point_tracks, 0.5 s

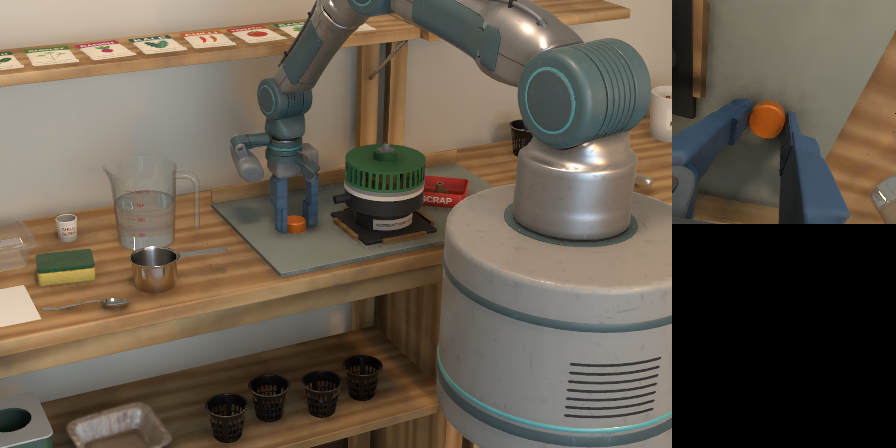R -95 1 2075, -2 91 41, -90 16 -41, 40. Base. Camera 867, 2 -91 -41
0: (283.6, 163.1, 2.027)
1: (298.3, 221.1, 2.088)
2: (268.4, 226.4, 2.063)
base: (0.000, 0.000, 0.000)

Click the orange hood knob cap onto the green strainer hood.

0: (283.8, 130.1, 2.001)
1: (296.2, 190.1, 2.060)
2: (270.7, 194.3, 2.039)
